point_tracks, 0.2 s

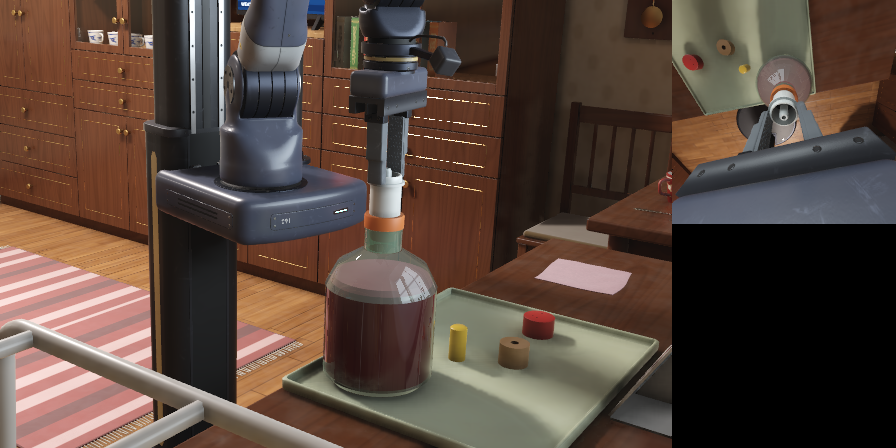R 61 -64 1030, -2 96 27, -52 22 -83, 38. Base. Camera 490, 3 -96 -27
0: (389.4, 68.6, 0.998)
1: (396.3, 165.7, 1.054)
2: (373.9, 173.6, 1.006)
base: (0.000, 0.000, 0.000)

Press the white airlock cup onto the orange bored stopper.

0: (389.0, 67.1, 0.998)
1: (398.5, 163.4, 1.060)
2: (370.5, 173.2, 1.000)
